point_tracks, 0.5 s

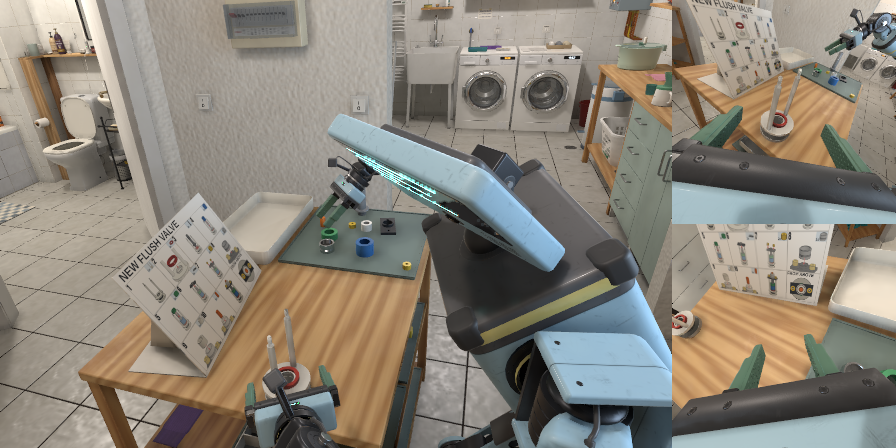R -31 -16 1231, -64 76 12, -34 -42 84, 55. L -80 264 742, -22 -16 96, 97 -18 19, 110. Base. Camera 1553, -6 -88 -47
0: (351.6, 183.9, 1.216)
1: (328.1, 223.0, 1.199)
2: (319.5, 211.9, 1.263)
10: (296.4, 424.3, 0.627)
11: (324.7, 372.2, 0.755)
12: (247.8, 391.4, 0.730)
base: (0.000, 0.000, 0.000)

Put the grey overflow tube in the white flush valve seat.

0: (359.8, 164.6, 1.293)
1: (336.5, 201.1, 1.304)
2: (336.0, 190.9, 1.371)
10: (296.3, 424.2, 0.627)
11: (324.7, 372.2, 0.755)
12: (247.8, 391.4, 0.730)
